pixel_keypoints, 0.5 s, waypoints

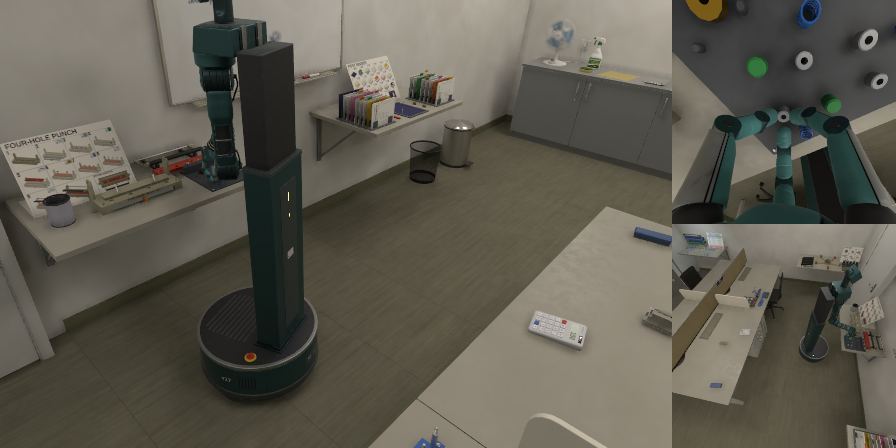R -536 -198 2107, -2 85 52, 96 16 -22, 16, tips 0 -17 153, 14 8 153, -13 7 151. Base. Camera 950, 2 -86 -52

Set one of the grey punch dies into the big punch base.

R374389493376426492380427494t500506498i494496497m504498499 B500500500
